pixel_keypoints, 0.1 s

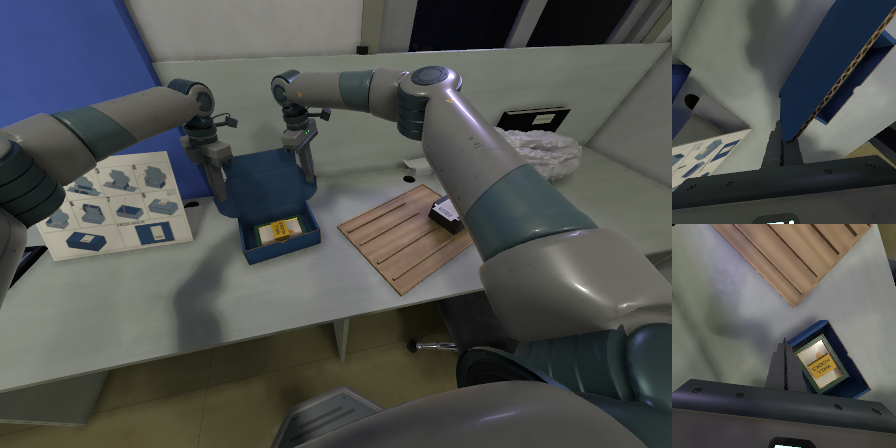R -84 -153 737, 12 71 69, -35 69 -64, 2. L -342 -82 666, -8 76 64, 88 35 -31, 2. Base. Head -20 46. Camera 612, 0 -69 -72

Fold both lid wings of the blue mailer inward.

R465383479472436475469437487 L377405485394462498389462487 B500500500
